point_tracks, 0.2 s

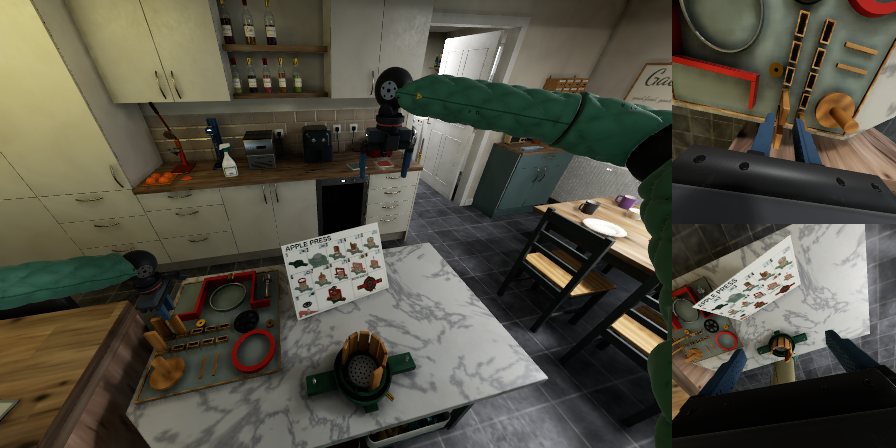R 135 -144 657, 0 83 56, 99 -6 8, 110. L -554 289 762, 0 83 56, 22 55 -81, 26. Base. Camera 822, 0 -83 -56
0: (387.7, 128.0, 0.590)
1: (359.8, 173.5, 0.652)
2: (404.4, 171.7, 0.663)
10: (150.9, 286.0, 0.694)
11: (164.6, 316.5, 0.744)
12: (169.7, 304.7, 0.780)
base: (0.000, 0.000, 0.000)

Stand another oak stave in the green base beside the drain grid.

0: (387.8, 128.0, 0.590)
1: (359.8, 173.4, 0.652)
2: (404.4, 171.7, 0.663)
10: (152.0, 288.2, 0.699)
11: (165.5, 318.4, 0.748)
12: (170.6, 306.5, 0.785)
